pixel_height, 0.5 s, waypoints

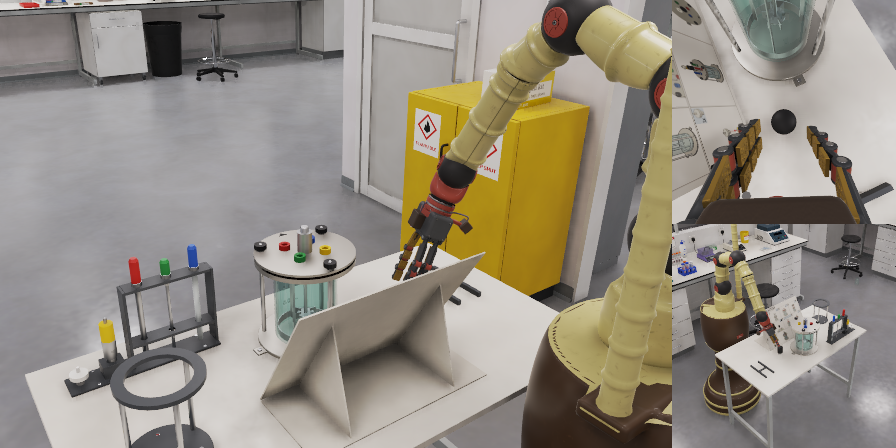R 159 702 1255, -37 92 -10, -23 2 97, 63. Base. Camera 810, 0 41 91, 100 -1 0

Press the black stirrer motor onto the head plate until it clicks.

R400285091500499500500 B500500500
